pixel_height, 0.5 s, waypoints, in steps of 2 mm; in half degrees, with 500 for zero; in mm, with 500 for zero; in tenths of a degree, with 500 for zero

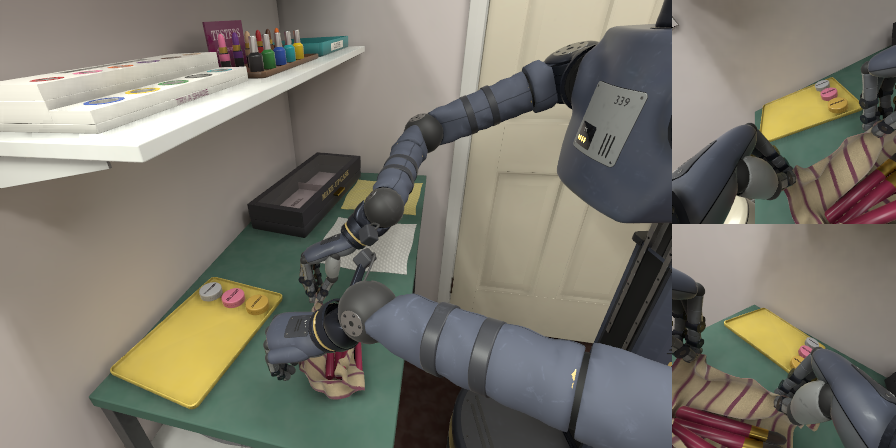R -67 476 543, -17 96 -23, -98 -13 17, 0, tips 14 40 124, 18 52 126, 4 49 126, -12 47 122, -28 49 109. L -92 473 403, -8 96 26, 97 14 -20, 0, tips 16 -40 125, 17 -50 125, 4 -48 126, -13 -47 122, -28 -49 109. Base. Camera 1021, -3 50 87, 100 6 0

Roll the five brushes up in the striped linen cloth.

Rt504524490i501482493m501493496r500500500l500500500 L296352274t501475489i502515494m500508496r500500500l500500500 B500500500
